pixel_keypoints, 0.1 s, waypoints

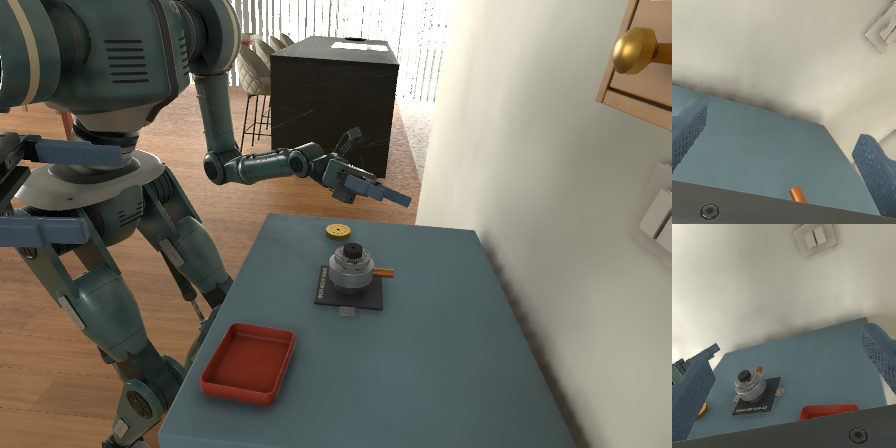R -223 -32 382, 97 3 22, 16 62 -77, 110. L 101 -49 760, 77 40 -50, -52 -5 -85, 109. Base. Camera 431, 6 -89 -46

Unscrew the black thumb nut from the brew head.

R120437501 L509420507545453525568462475 B500500500
